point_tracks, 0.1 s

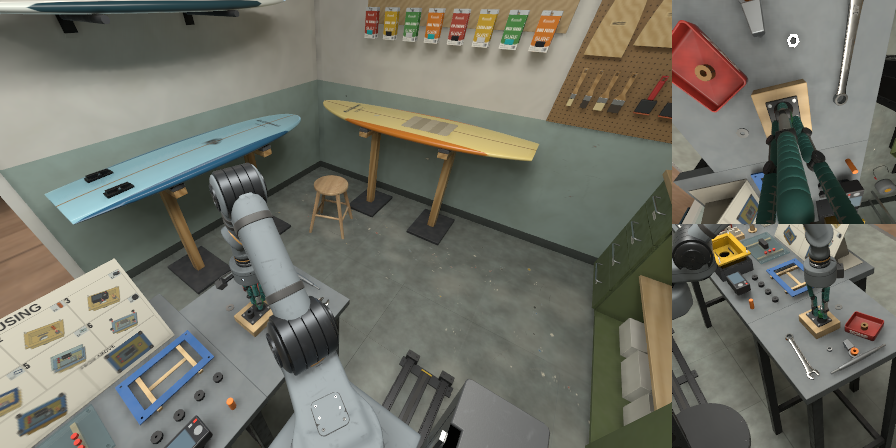R -255 255 928, 0 78 63, 99 7 -9, 23. Base. Camera 853, 0 -78 -63
0: (251.1, 276.2, 0.852)
1: (251.5, 299.4, 0.930)
2: (264.1, 300.6, 0.926)
base: (0.000, 0.000, 0.000)

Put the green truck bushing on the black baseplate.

0: (250.0, 272.4, 0.841)
1: (244.7, 295.7, 0.920)
2: (269.2, 298.1, 0.913)
